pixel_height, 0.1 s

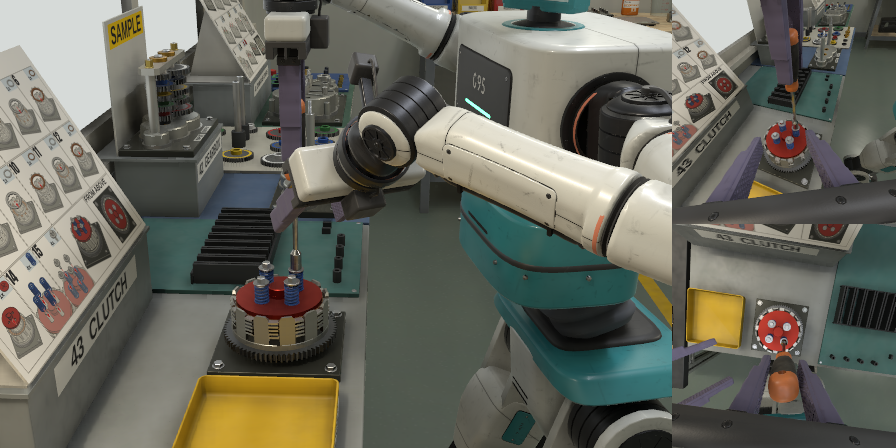R -53 278 961, 0 100 0, 5 0 100, 40. L -29 325 845, -34 60 72, 91 0 42, 65. Base. Camera 549, 0 37 93, 100 0 0

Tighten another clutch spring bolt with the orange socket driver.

R293144271501443500500 L310213223 B500500500
